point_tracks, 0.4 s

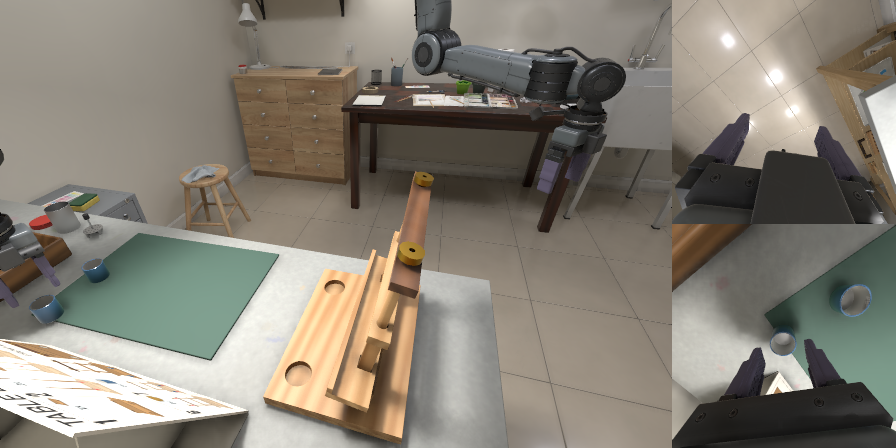R -585 125 628, 4 83 56, 61 -46 64, 56. L 501 -98 728, 4 83 56, -87 30 -39, 94. Base. Camera 513, -4 -83 -56
0: (-7.4, 238.1, 0.561)
1: (6.9, 300.0, 0.604)
2: (54.5, 276.8, 0.653)
10: (579.3, 125.9, 0.661)
11: (543.2, 186.0, 0.706)
12: (573.8, 173.1, 0.750)
base: (0.000, 0.000, 0.000)

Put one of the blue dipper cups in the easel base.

0: (2.6, 252.3, 0.579)
1: (15.6, 311.7, 0.622)
2: (61.3, 288.4, 0.670)
10: (579.5, 125.8, 0.661)
11: (543.4, 185.8, 0.706)
12: (574.0, 173.0, 0.750)
